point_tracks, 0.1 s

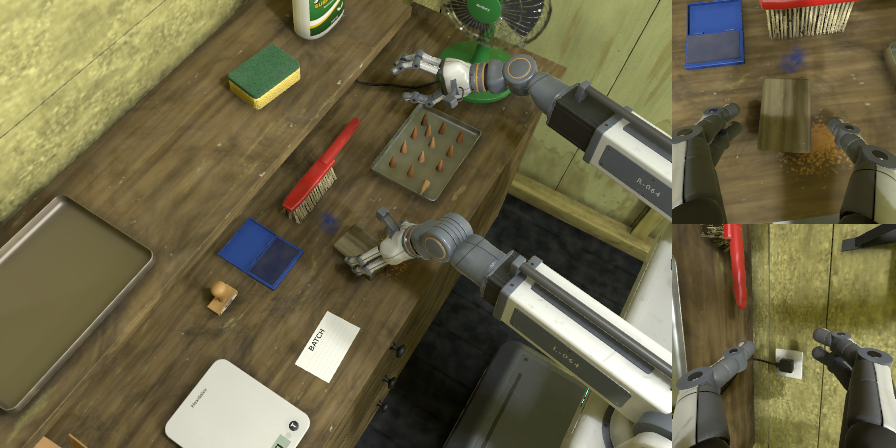R 145 -304 1328, -90 -5 43, -32 -59 -74, 63, tips 0 -41 145, 12 39 146, -12 39 146. L 73 46 1259, -47 9 88, 67 -61 42, 96, tips 0 58 146, 12 -56 147, -12 -56 147. Camera 1171, 1 -51 -86
0: (458.3, 77.7, 1.277)
1: (407.3, 95.2, 1.359)
2: (398.1, 65.4, 1.297)
3: (0.000, -0.041, 0.145)
4: (0.012, 0.039, 0.146)
5: (-0.012, 0.039, 0.146)
10: (404.7, 241.5, 1.154)
11: (389.5, 228.1, 1.284)
12: (352.2, 263.8, 1.234)
13: (0.000, 0.058, 0.146)
14: (0.012, -0.056, 0.147)
15: (-0.012, -0.056, 0.147)

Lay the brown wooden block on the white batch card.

0: (458.3, 77.8, 1.277)
1: (407.3, 95.3, 1.359)
2: (398.1, 65.4, 1.297)
4: (0.012, 0.040, 0.146)
5: (-0.012, 0.040, 0.146)
10: (402.3, 247.5, 1.168)
11: (384.4, 230.2, 1.293)
12: (350.1, 263.0, 1.251)
13: (0.000, 0.053, 0.146)
14: (0.012, -0.052, 0.147)
15: (-0.012, -0.052, 0.147)
